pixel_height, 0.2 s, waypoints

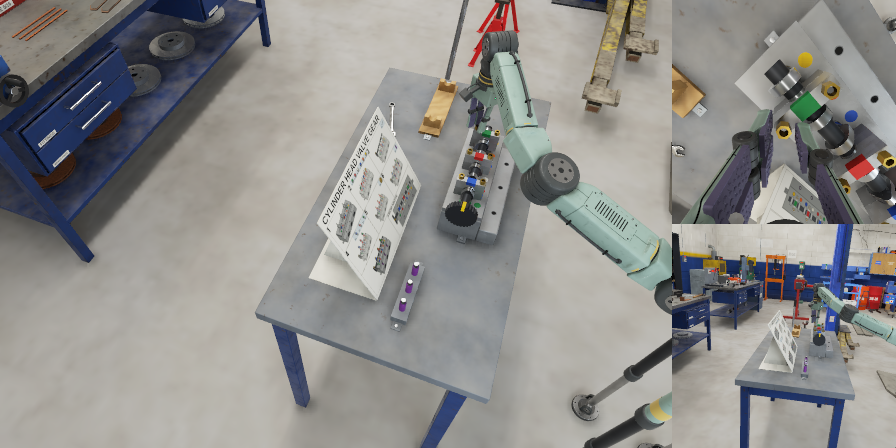R 381 925 1048, 0 100 0, 43 0 -90, 21. Base. Camera 1107, -2 80 60, 100 3 0

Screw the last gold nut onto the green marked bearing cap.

R478123182500393500500 B500501500
